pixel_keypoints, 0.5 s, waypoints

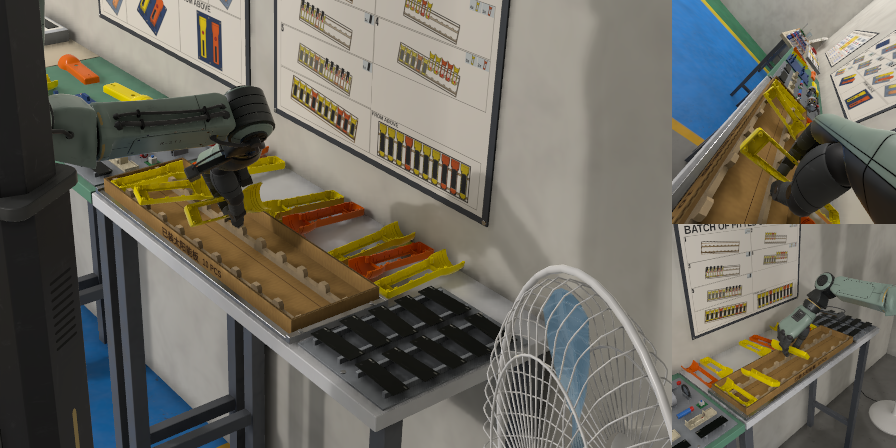R -166 -16 1810, 17 80 58, -50 -44 75, 0, tips 21 43 147, 22 69 148, 8 54 75, -13 52 67. Base. Camera 870, 2 -89 -46

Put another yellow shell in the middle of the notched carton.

R373408509401504503395497505t500508498i500496499m500500500r500500500 B500500500
